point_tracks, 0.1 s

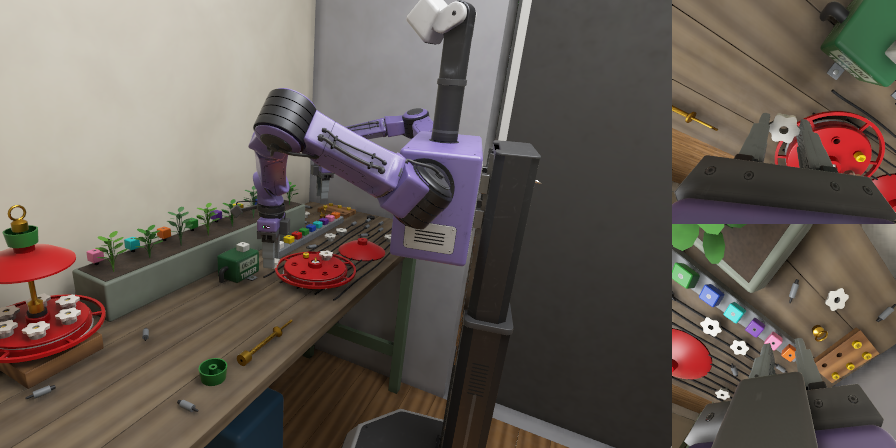R -53 -114 1673, -5 94 33, -38 -33 87, 31. L -169 93 1138, -5 94 33, 11 -32 94, 39. Base. Camera 1381, 5 -94 -33
0: (322.7, 162.4, 1.633)
1: (323.7, 195.0, 1.651)
2: (319.0, 191.5, 1.695)
10: (270.3, 215.1, 1.098)
11: (273.0, 254.3, 1.165)
12: (267.3, 263.2, 1.110)
base: (0.000, 0.000, 0.000)

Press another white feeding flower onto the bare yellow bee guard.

0: (324.1, 162.0, 1.698)
1: (324.9, 193.4, 1.715)
2: (320.6, 190.0, 1.760)
10: (284.4, 208.7, 1.151)
11: (284.6, 249.1, 1.200)
12: (283.2, 251.9, 1.181)
